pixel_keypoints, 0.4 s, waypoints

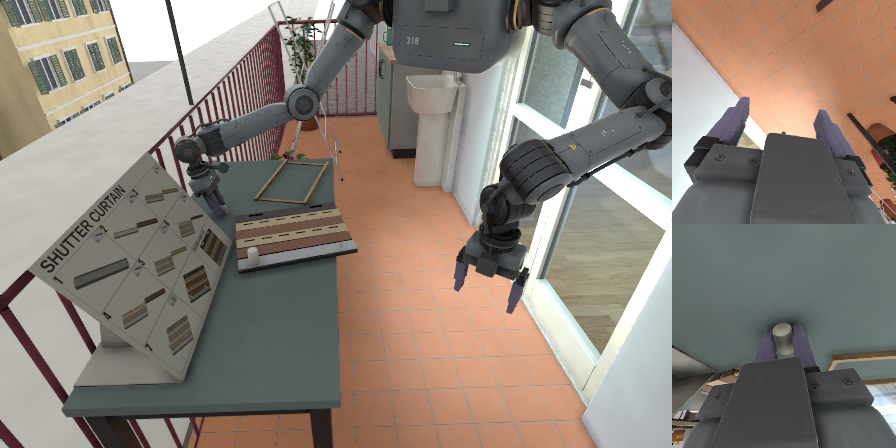R -371 -49 1239, 30 81 50, 7 -55 83, 26. L 294 137 768, 3 84 54, -79 -32 53, 94. Base. Camera 639, -3 -84 -54

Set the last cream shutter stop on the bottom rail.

R369414482383467494385462477 B500500500
